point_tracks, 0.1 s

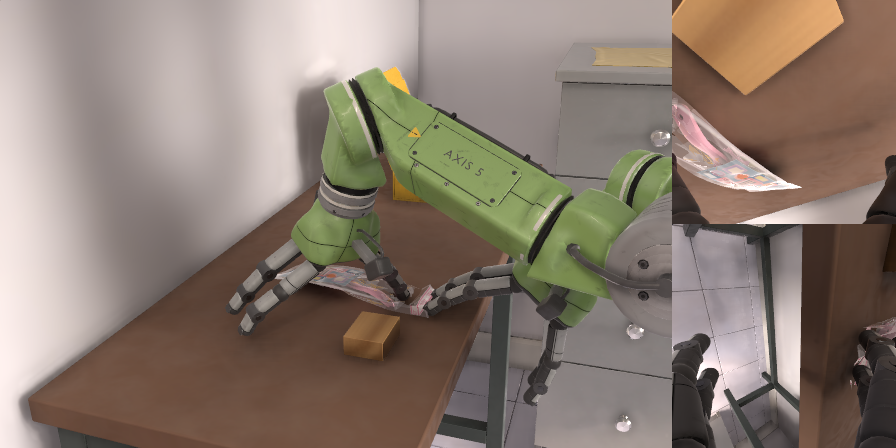R 175 138 840, -55 67 50, -75 -66 6, 126, tips 19 -75 146, 18 75 146, -18 76 146, -18 -74 147. L -19 98 839, -19 80 56, -86 14 -49, 126, tips 18 101 127, 18 -102 129, -18 -103 128, -18 100 130. Base. Camera 1175, -3 -94 -35
0: (558.7, 276.9, 0.781)
1: (533.6, 384.3, 0.836)
2: (438.4, 299.9, 0.845)
3: (0.019, -0.075, 0.146)
4: (0.018, 0.075, 0.146)
5: (-0.018, 0.076, 0.146)
6: (-0.018, -0.074, 0.147)
10: (338.7, 224.6, 0.772)
11: (261.4, 320.2, 0.804)
12: (371.3, 295.7, 0.875)
13: (0.018, 0.101, 0.127)
14: (0.018, -0.102, 0.129)
15: (-0.018, -0.103, 0.128)
16: (-0.018, 0.100, 0.130)
base: (0.000, 0.000, 0.000)

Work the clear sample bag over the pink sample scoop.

0: (559.3, 274.2, 0.780)
1: (535.5, 382.3, 0.835)
2: (439.2, 298.6, 0.844)
3: (0.018, -0.074, 0.146)
4: (0.018, 0.070, 0.148)
5: (-0.018, 0.069, 0.149)
10: (339.8, 227.0, 0.773)
11: (261.0, 321.7, 0.804)
12: (370.8, 299.0, 0.876)
13: (0.018, 0.102, 0.126)
14: (0.018, -0.101, 0.130)
15: (-0.018, -0.103, 0.129)
16: (-0.018, 0.102, 0.128)
